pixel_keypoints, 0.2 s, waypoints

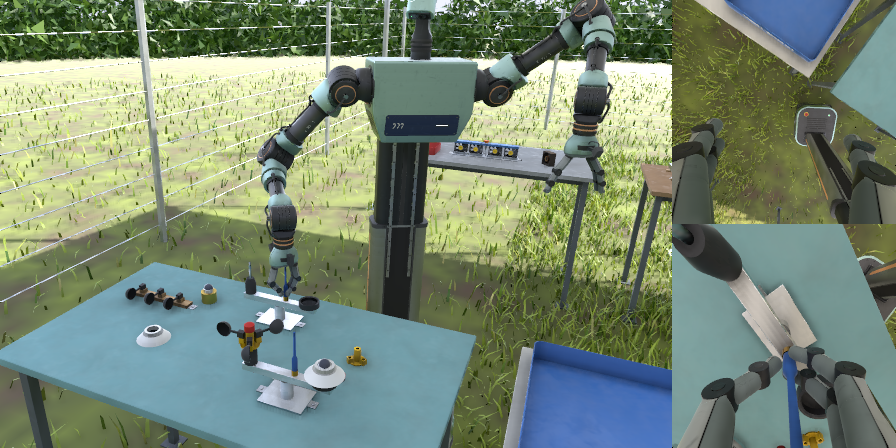R -155 200 1620, -2 93 36, 81 -20 56, 3, tips 0 -11 144, 12 13 146, -12 5 144. L 652 -100 1483, -2 93 37, -99 2 -10, 126, tips 0 75 145, 12 -74 147, -12 -74 147. Base. Camera 885, 2 -93 -36

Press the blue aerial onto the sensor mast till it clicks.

R448542501441600496456594506t500486502i500511501m500521503 L743380501710445501760443501 B500500500
